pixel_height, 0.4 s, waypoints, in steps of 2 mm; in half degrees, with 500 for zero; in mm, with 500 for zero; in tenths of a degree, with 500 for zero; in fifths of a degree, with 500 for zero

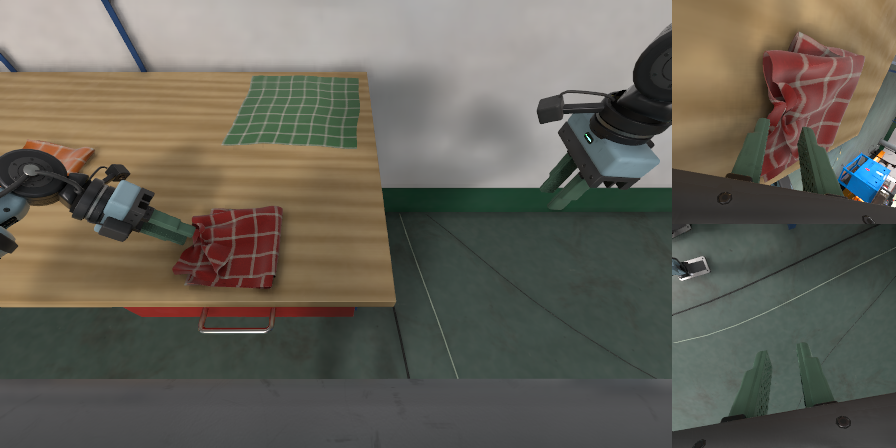R 349 335 293, 0 100 0, 9 0 100, 25. L -288 439 283, 70 71 0, 71 -70 1, 29. Base. Head 0 55. Camera 1276, 0 82 57, 100 0 0

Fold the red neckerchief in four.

R553193470 L165229425499499506500
